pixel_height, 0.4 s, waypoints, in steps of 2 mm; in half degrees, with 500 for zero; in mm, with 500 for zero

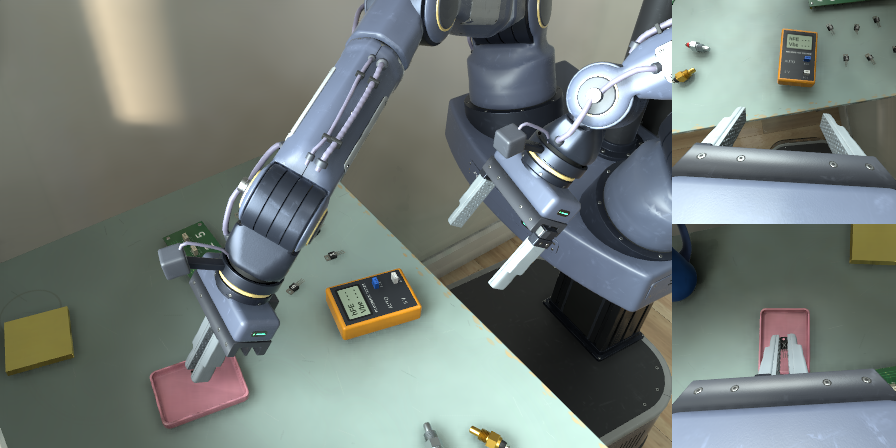R -156 667 439, -46 85 -25, -48 0 88, 9. L 168 618 572, -50 85 -17, -33 0 94, 96. Camera 1511, 0 71 70, 100 1 0

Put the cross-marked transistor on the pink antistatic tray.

R202374413500500500491 L479246446500500500500
